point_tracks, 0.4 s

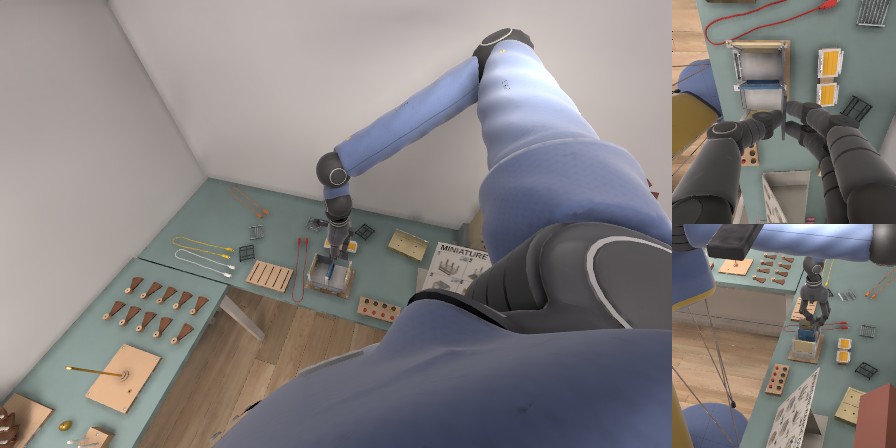R 13 92 872, 2 57 82, 34 -78 53, 0, tips 0 -11 176, 15 10 178, -15 11 178. Base. Camera 937, 0 -61 -79
0: (338.0, 230.3, 0.773)
1: (337.6, 250.6, 0.867)
2: (339.4, 246.0, 0.877)
3: (0.000, -0.011, 0.176)
4: (0.015, 0.010, 0.178)
5: (-0.015, 0.011, 0.178)
base: (0.000, 0.000, 0.000)

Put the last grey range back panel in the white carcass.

0: (340.7, 231.9, 0.779)
1: (340.2, 251.7, 0.873)
2: (341.7, 247.0, 0.884)
3: (0.000, -0.001, 0.171)
4: (0.015, 0.001, 0.174)
5: (-0.015, 0.002, 0.174)
